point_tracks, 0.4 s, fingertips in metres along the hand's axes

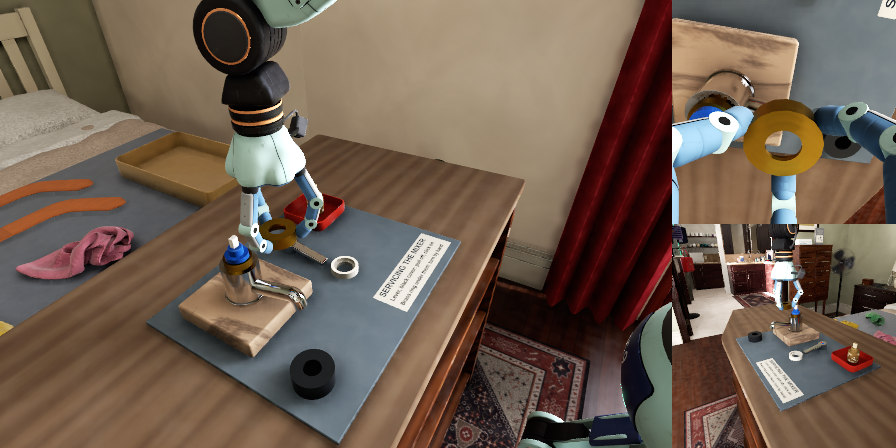R -80 9 548, 5 81 58, 60 44 -67, 44, tips 0 -31 146, 27 15 146, -25 14 146. Base. Camera 487, -4 -81 -58
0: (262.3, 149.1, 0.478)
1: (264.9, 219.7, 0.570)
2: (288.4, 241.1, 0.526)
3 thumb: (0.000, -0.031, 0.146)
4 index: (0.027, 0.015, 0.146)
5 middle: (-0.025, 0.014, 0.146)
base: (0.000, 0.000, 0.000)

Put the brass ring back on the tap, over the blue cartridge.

0: (215.1, 136.1, 0.480)
1: (222.6, 212.8, 0.562)
2: (247.1, 224.1, 0.537)
3 thumb: (0.000, -0.010, 0.137)
4 index: (-0.001, -0.001, 0.132)
5 middle: (0.001, -0.002, 0.132)
